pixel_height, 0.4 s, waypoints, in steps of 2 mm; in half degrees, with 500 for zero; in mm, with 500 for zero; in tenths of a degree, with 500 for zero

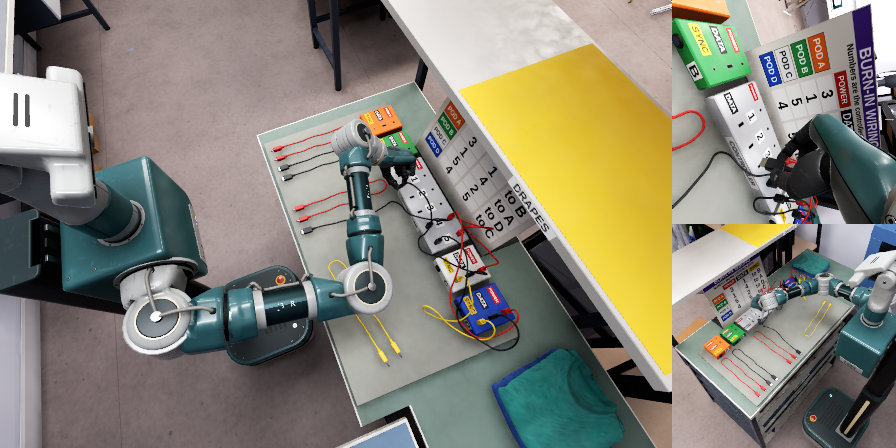R 135 751 425, 28 87 -41, 80 3 60, 4, tips 16 33 124, 15 59 126, 7 45 63, -10 43 56, -22 42 51. Base. Camera 1723, -5 92 38, 100 5 0

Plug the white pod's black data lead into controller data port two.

R411177472478525483496t502517494i503482493m500500500r500499501l500500500 B500500500
